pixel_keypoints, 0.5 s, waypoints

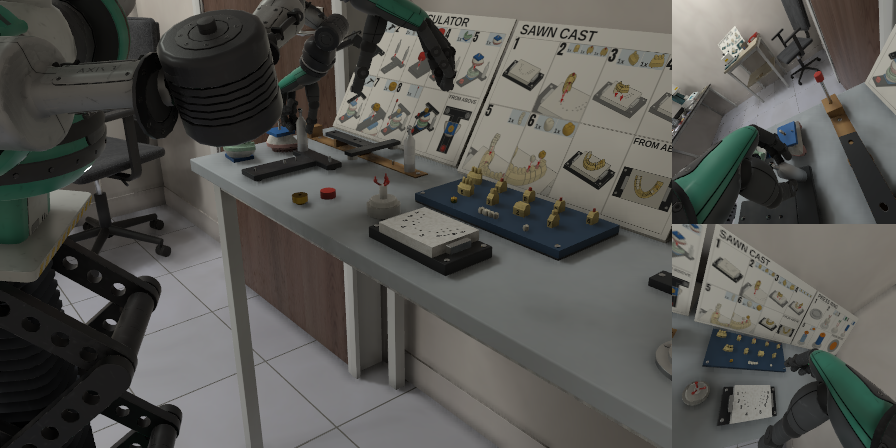R 88 -193 919, 5 92 39, 100 -7 5, 96, tips 15 -12 123, 21 106 124, 4 106 125, -13 107 122, -28 104 102. L -73 -204 1404, 4 92 38, 78 21 -59, 27, tips 15 -26 125, 23 -68 126, 7 -68 125, -10 -40 66, -21 -39 60. Base. Camera 428, -5 -92 -39

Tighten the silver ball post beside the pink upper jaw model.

R562151499521291499605284500t500500500 L462265499472354501459350497t500494500i500505500m500505500r500500499l500500500 B500500500
